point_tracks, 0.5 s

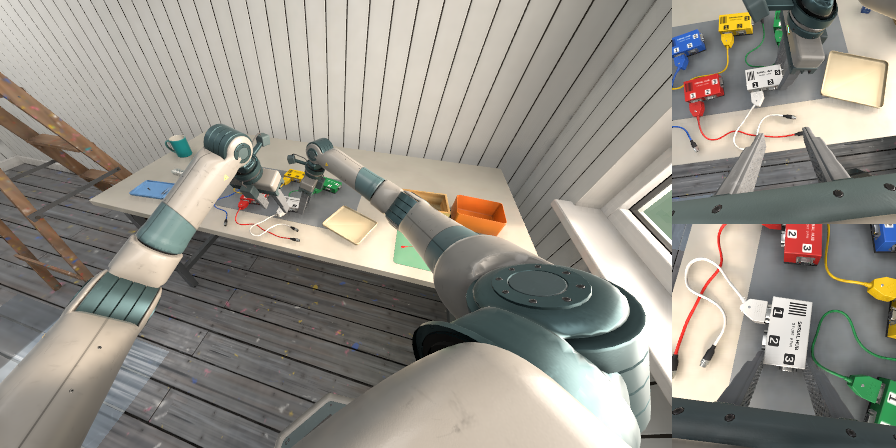R -130 -75 905, -30 61 73, 26 -69 68, 59. L -187 -55 686, 11 39 92, 96 20 -19, 58. Camera 1412, 0 -71 -71
0: (309.5, 182.4, 0.817)
1: (299.3, 210.9, 0.878)
2: (306.3, 198.5, 0.932)
10: (257.5, 183.4, 0.576)
11: (285.8, 207.3, 0.678)
12: (262.6, 202.6, 0.693)

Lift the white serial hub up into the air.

0: (310.1, 175.6, 0.792)
1: (300.1, 204.6, 0.856)
2: (306.4, 193.8, 0.903)
10: (262.4, 182.4, 0.580)
11: (289.8, 206.3, 0.682)
12: (266.7, 201.7, 0.698)
